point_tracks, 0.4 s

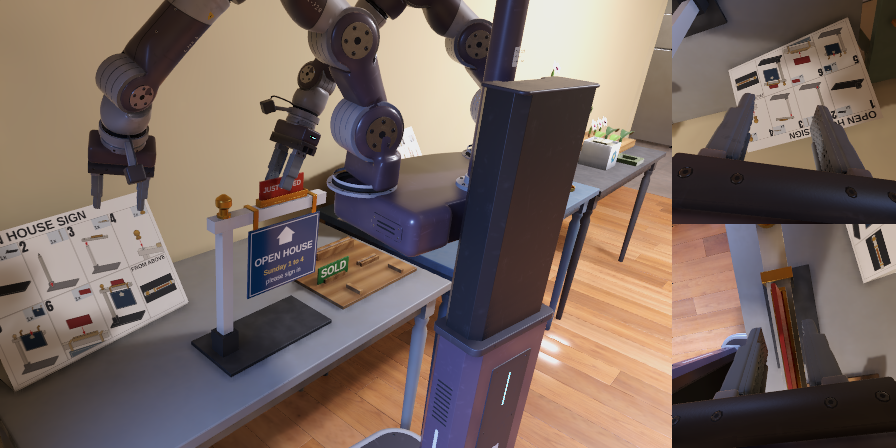R -120 -91 1114, -36 93 6, -71 -32 63, 36. L -362 -41 884, -32 69 65, -92 -4 -40, 56. Base. Camera 746, 6 -91 -40
0: (298.3, 126.1, 1.107)
1: (286.7, 183.4, 1.097)
2: (269.6, 176.4, 1.132)
10: (122.3, 141.2, 0.806)
11: (93.5, 196.8, 0.868)
12: (142.4, 199.5, 0.899)
base: (0.000, 0.000, 0.000)

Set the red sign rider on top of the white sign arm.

0: (299.6, 122.5, 1.107)
1: (288.0, 179.7, 1.097)
2: (270.8, 172.8, 1.132)
10: (122.6, 141.1, 0.806)
11: (93.8, 196.6, 0.868)
12: (142.7, 199.4, 0.899)
